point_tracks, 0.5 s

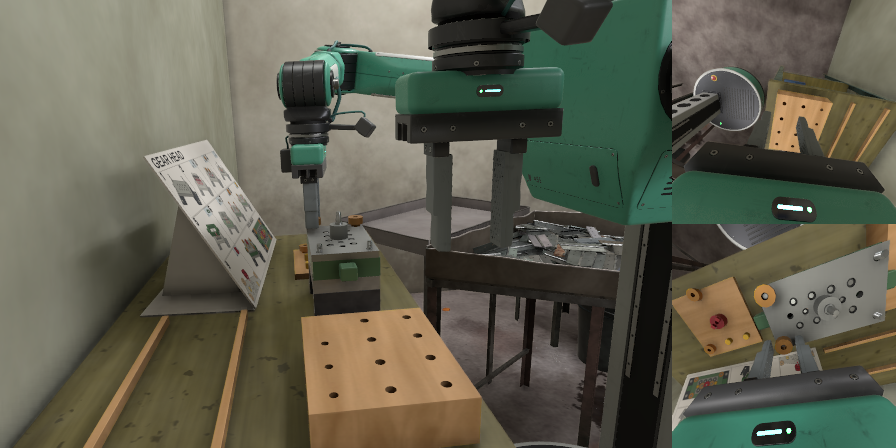R -38 -10 745, 4 97 24, -3 24 -97, 33. L 107 6 361, 4 97 24, -99 6 -9, 39. Camera 1141, -4 -97 -24
0: (308.1, 142.6, 0.716)
1: (313.1, 213.2, 0.771)
2: (310.6, 220.6, 0.720)
10: (475.5, 72.0, 0.331)
11: (434.2, 233.3, 0.358)
12: (505.6, 228.5, 0.363)

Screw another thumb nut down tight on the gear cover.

0: (307.8, 142.9, 0.717)
1: (297.6, 216.0, 0.757)
2: (326.1, 218.1, 0.734)
10: (475.3, 72.2, 0.331)
11: (434.1, 233.5, 0.358)
12: (505.5, 228.6, 0.363)
